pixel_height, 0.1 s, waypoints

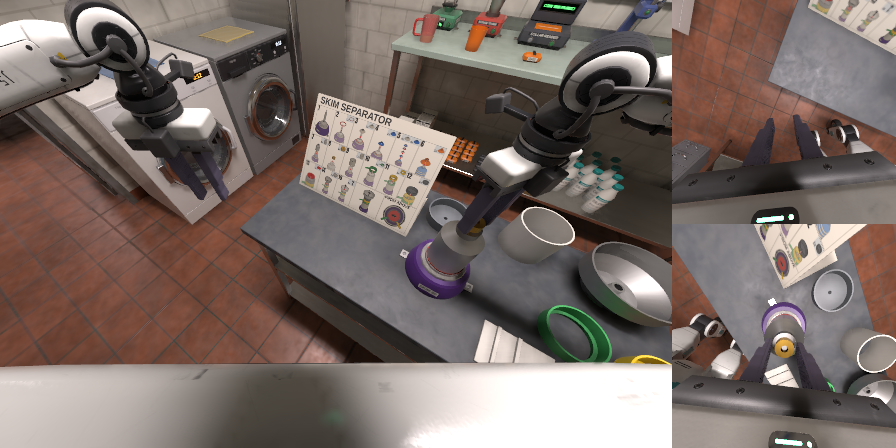R 276 357 261, 0 100 1, 93 0 37, 44. L -258 340 324, 0 100 1, 100 0 -3, 35. Base. Camera 589, 0 81 58, 100 0 0

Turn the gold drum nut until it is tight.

R475221231500462500484 L210192248499500500500 B500500500
